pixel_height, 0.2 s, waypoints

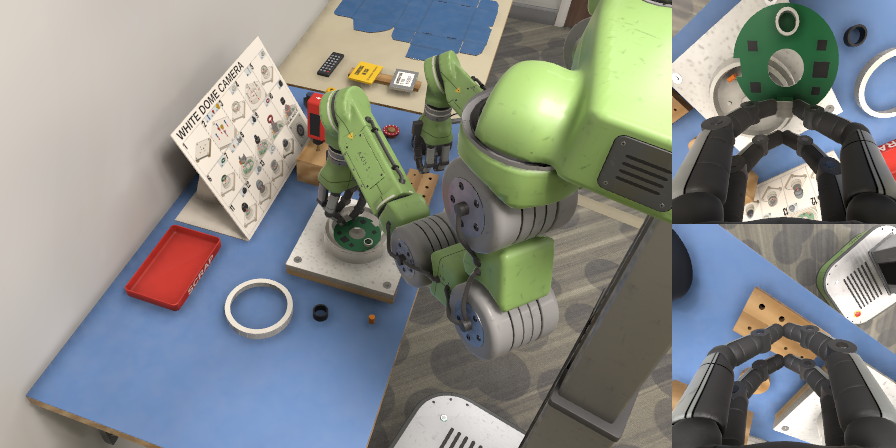R 237 951 1099, 0 100 -1, 26 -1 -96, 0, tips 18 -7 146, 18 6 146, -18 6 146, -18 -7 146. L 28 890 878, 0 100 -1, -81 0 -59, 9, tips 19 13 145, 18 -12 145, -18 -5 145, -18 4 146. Base. Camera 1042, 1 72 69, 100 -2 0

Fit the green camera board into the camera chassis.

R427165090500500500501t500503499i500497499m500497499r500503499 L349200158501540500491t500473485i500538475m500537472r500461469 B500500500
